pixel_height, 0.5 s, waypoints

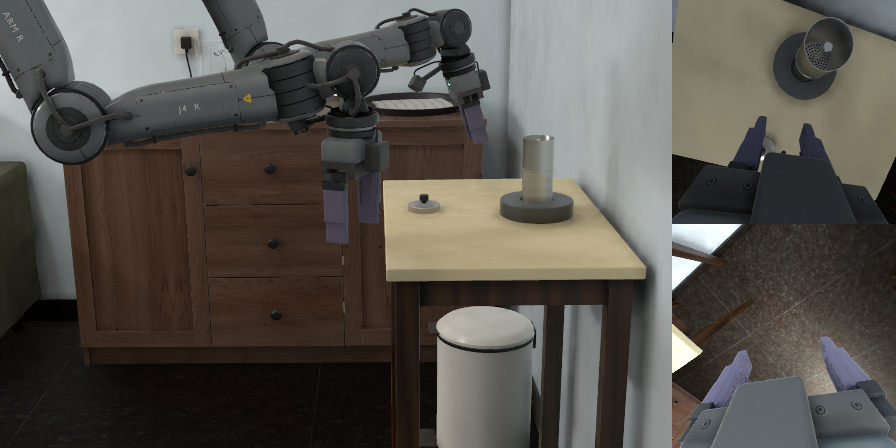R 16 369 1281, 0 100 0, -42 0 -91, 94. L 262 362 1859, 28 96 2, 7 0 -100, 46. Base. Camera 517, -1 28 96, 100 2 0

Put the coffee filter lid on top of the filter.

R353223148 L424171076500500500500 B500500500
